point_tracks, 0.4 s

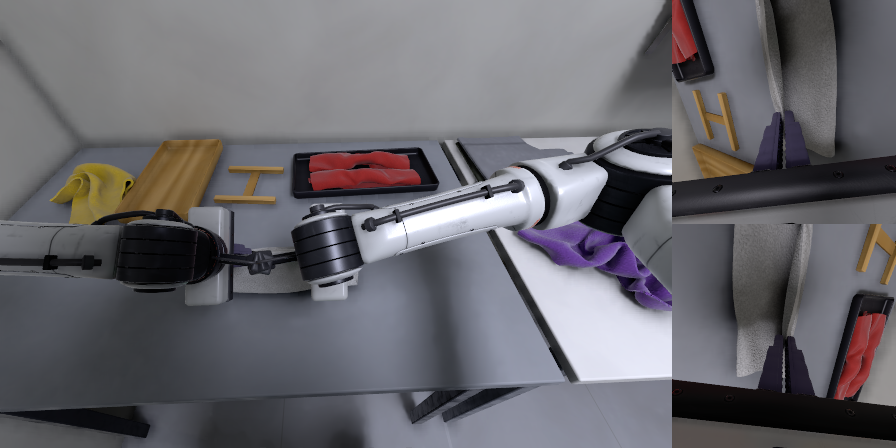R -13 57 526, -2 13 99, -3 -99 13, 5. L -176 61 523, -2 12 99, 3 99 -12, 5. Base. Head 0 48. Camera 468, 0 -67 -74
0: (327.6, 250.9, 0.407)
1: (328.3, 259.1, 0.525)
2: (327.9, 246.1, 0.528)
10: (216.8, 254.3, 0.404)
11: (242.5, 261.5, 0.521)
12: (242.6, 248.3, 0.525)
base: (0.000, 0.000, 0.000)
head: (-0.001, 0.838)

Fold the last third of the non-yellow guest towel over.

0: (327.9, 252.3, 0.405)
1: (328.5, 260.0, 0.523)
2: (328.1, 246.4, 0.526)
10: (216.5, 254.9, 0.402)
11: (242.3, 262.1, 0.520)
12: (242.4, 248.5, 0.523)
